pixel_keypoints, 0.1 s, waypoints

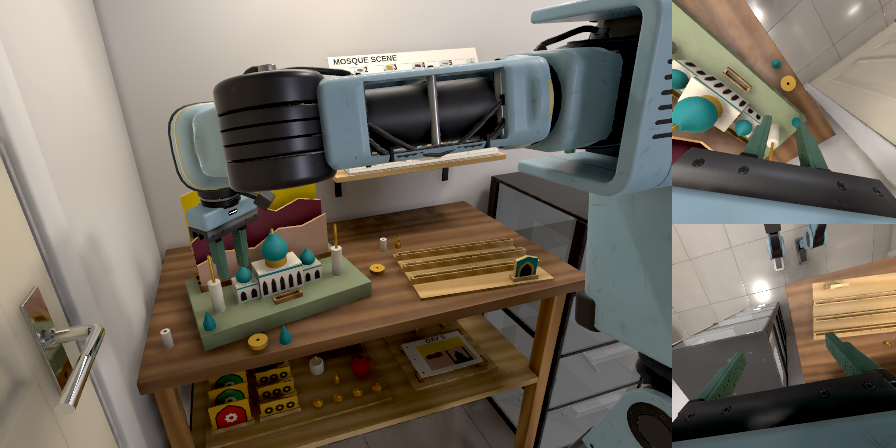R 555 -170 873, 5 91 41, -96 16 -23, 110. L -182 73 712, 5 91 41, -56 37 -74, 35. Base. Camera 513, -5 -91 -41

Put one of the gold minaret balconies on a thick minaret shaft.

R767294500 L390491509390593510414573507 B500500500
